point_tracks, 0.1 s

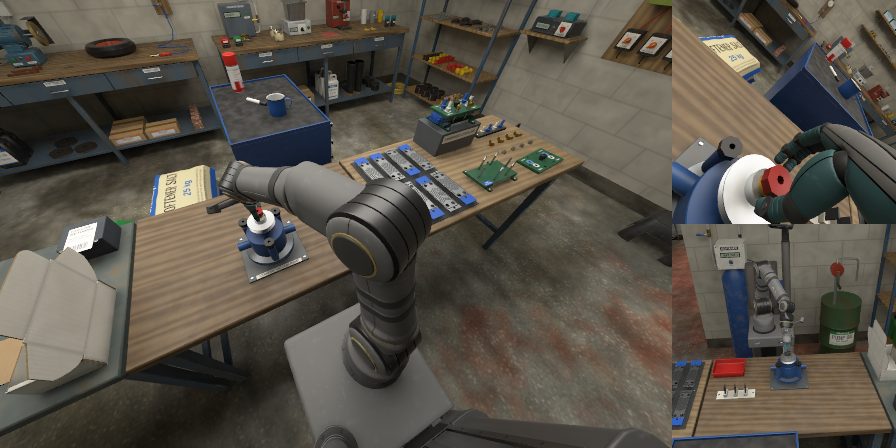R -226 -35 640, 0 65 76, -29 -73 62, 38, tips 13 14 105, 20 65 105, 6 65 105. Base. Camera 659, 0 -63 -78
0: (242.3, 177.0, 0.548)
1: (256.5, 218.0, 0.622)
2: (255.1, 203.8, 0.658)
3: (0.013, 0.014, 0.105)
4: (0.020, 0.065, 0.105)
5: (0.006, 0.065, 0.105)
base: (0.000, 0.000, 0.000)

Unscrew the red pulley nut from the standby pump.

0: (242.4, 176.1, 0.547)
1: (250.9, 215.5, 0.626)
2: (260.3, 203.6, 0.655)
3: (0.013, 0.019, 0.105)
4: (0.020, 0.060, 0.105)
5: (0.006, 0.060, 0.105)
